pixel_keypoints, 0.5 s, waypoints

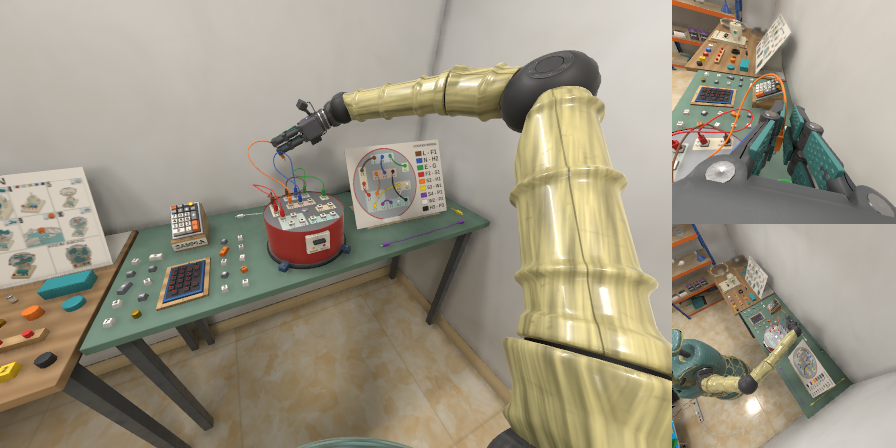R -182 -257 729, -89 44 16, -12 -56 82, 10. Base. Head -18 34. Camera 496, 0 -83 -56

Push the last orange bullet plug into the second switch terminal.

R484381308449403391453400380 B500500500
